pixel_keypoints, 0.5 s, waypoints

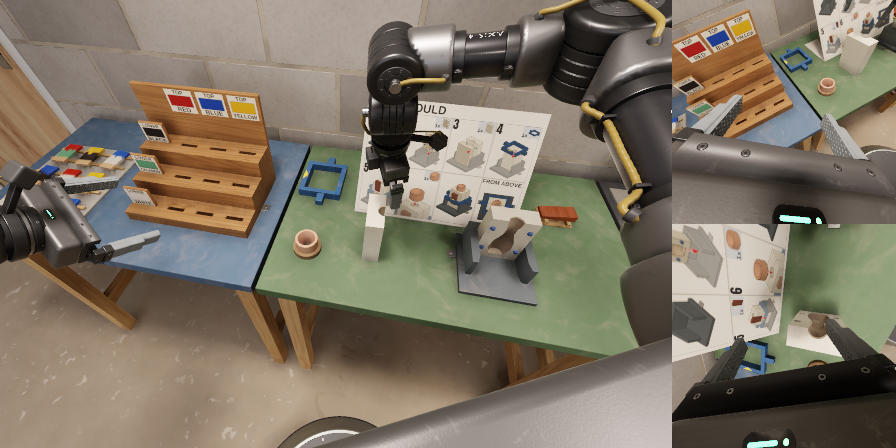R 116 -95 674, 13 40 91, 15 90 -42, 110. L -336 -23 500, 45 -24 86, 66 74 -14, 110. Base. Camera 651, 0 -63 -77

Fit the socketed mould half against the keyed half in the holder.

R500396541526428510520491469 L199505501
